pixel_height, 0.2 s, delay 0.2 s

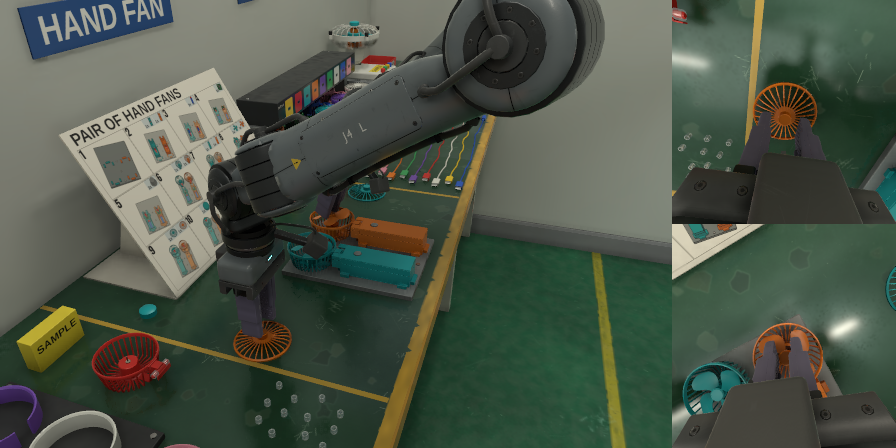R -24 458 855, -27 93 26, 62 -4 78, 16. L -117 481 567, 0 100 0, 34 0 94, 30. Base. Camera 524, -1 50 87, 100 2 0

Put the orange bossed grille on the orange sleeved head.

R327208061500500500491 L260327025500500500478 B500500500
